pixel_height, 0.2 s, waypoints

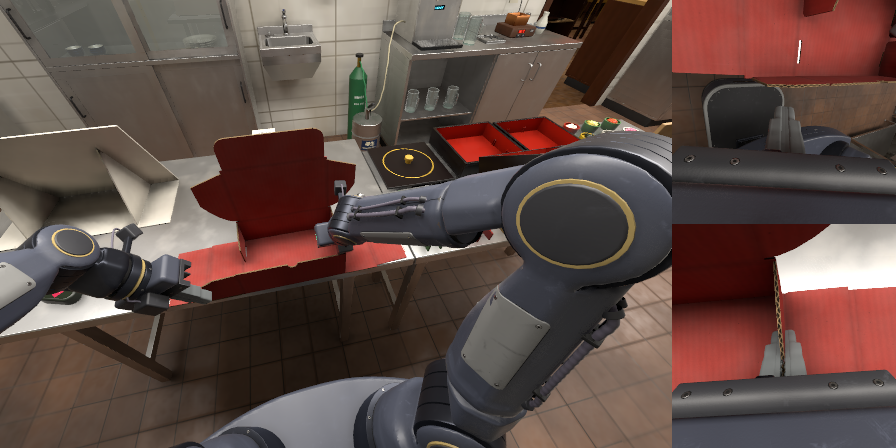R 0 528 429, -13 85 51, 97 1 23, 2. L -252 473 240, 45 87 21, 85 -49 19, 0. Base. Camera 548, 0 74 67, 100 0 0

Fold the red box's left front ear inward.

R335238013503500500498 L208295040499501497500 B500500500
